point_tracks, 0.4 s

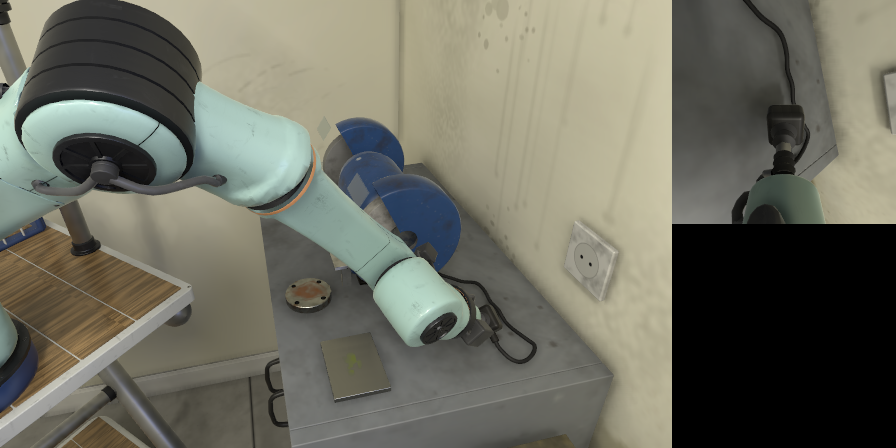R 215 143 704, 60 25 76, 65 -70 -28, 0. Camera 542, -6 -85 -52
0: (446.2, 310.2, 0.613)
1: (475.8, 324.0, 0.706)
2: (485.8, 315.2, 0.701)

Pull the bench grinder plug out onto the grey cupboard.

0: (445.8, 313.6, 0.616)
1: (475.3, 326.8, 0.710)
2: (485.3, 318.1, 0.704)
